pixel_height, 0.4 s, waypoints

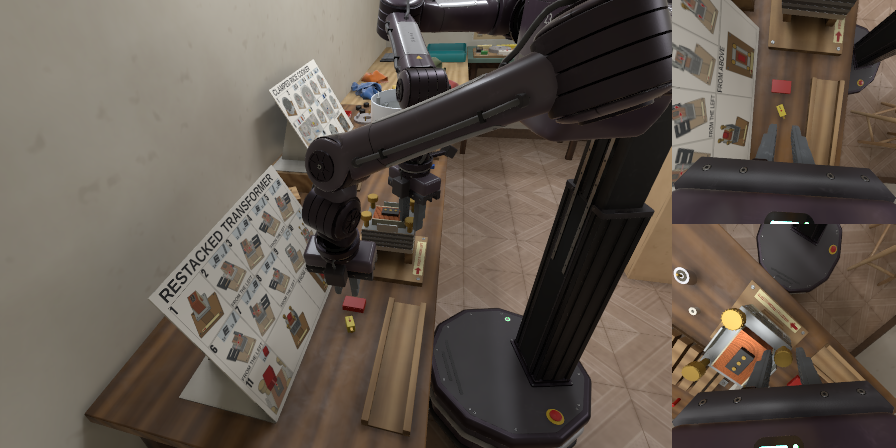R 139 477 689, 0 100 0, 53 0 -85, 34. L -8 487 497, 7 97 25, 96 0 -27, 20. Base. Camera 629, -3 57 82, 100 6 0

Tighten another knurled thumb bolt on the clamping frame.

R411206180500404500500 L346287142500500500500 B500500500
